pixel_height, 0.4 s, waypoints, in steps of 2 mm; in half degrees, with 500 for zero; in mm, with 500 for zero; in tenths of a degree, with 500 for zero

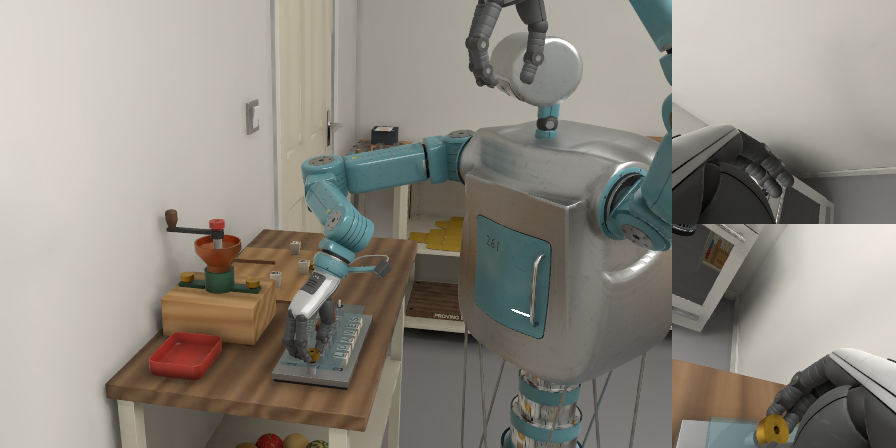R -39 562 1050, 1 100 0, -73 1 -69, 18, tips 14 29 124, 24 63 126, 6 62 125. L 194 65 779, 0 100 0, 88 0 47, 45, tips 15 -17 124, 21 -77 125, 4 -77 125. Base. Camera 1471, 0 30 95, 100 -1 0

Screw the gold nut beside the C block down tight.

R311350455500605501485t505527490i497483494m500487494 L507072703500500500501t500500500i500500500m500500500 B500500500
